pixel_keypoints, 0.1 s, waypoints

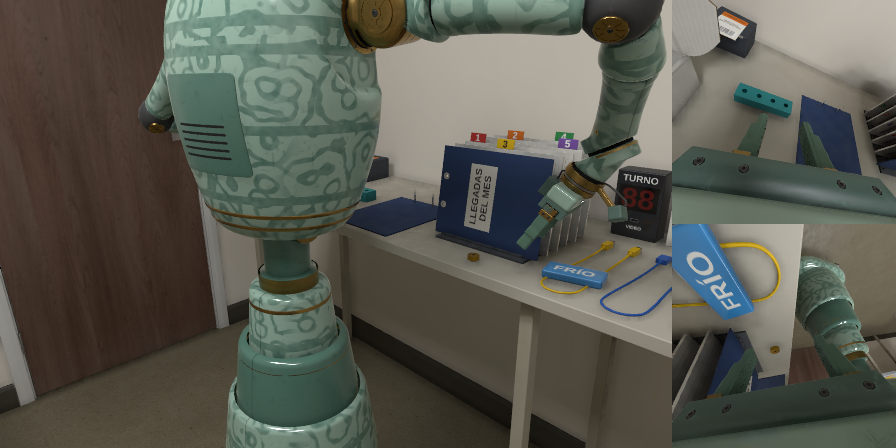R 377 23 952, -39 73 56, -65 21 -73, 80. L -33 -207 1484, 71 37 60, 63 5 -78, 45. Base. Camera 437, -5 -95 -32

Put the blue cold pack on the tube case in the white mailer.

R776458499735515504721537504 L457366501495394501482396500 B500500500
